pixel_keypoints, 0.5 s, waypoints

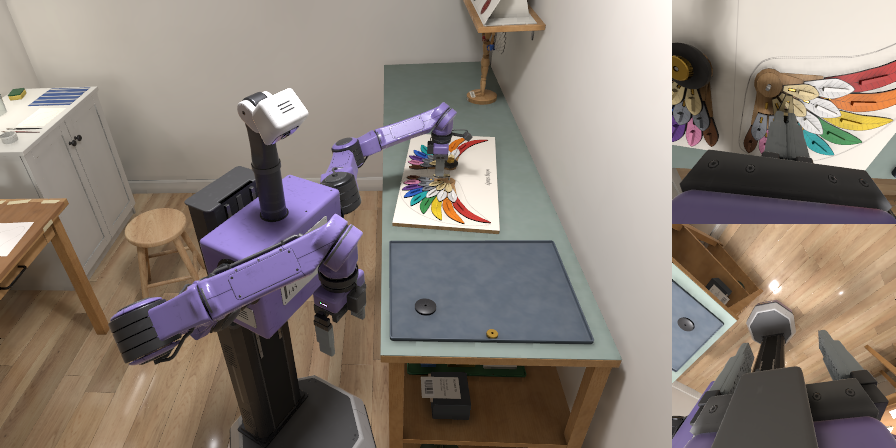R 13 198 983, 7 80 59, -56 52 -64, 94. L 364 -183 1838, 6 81 58, -17 58 -79, 5. Base. Camera 1893, -6 -80 -59

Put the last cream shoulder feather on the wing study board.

R502585500 L597380524595427526595424522 B500500500
